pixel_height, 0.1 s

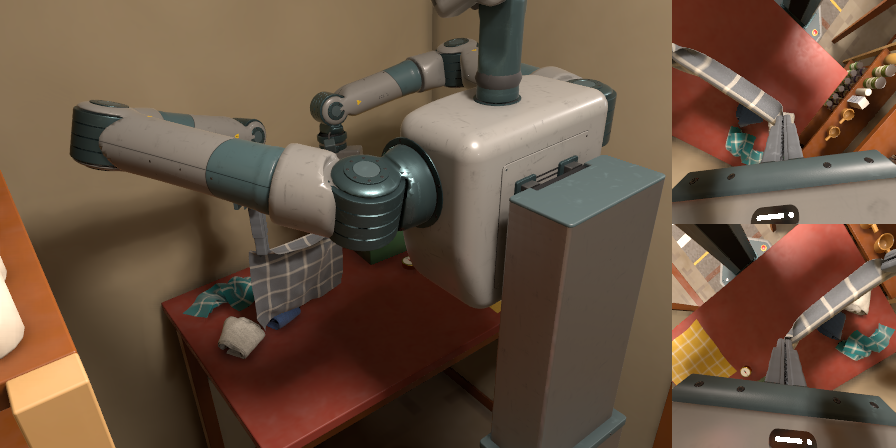R -40 699 1244, 3 99 -14, -98 5 18, 2. L -215 699 1114, 3 99 -13, -19 -13 -97, 2. Base. Camera 980, -4 50 86, 100 7 0

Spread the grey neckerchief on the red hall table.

R346229249498500499498 L268263250498500499498 B500500500
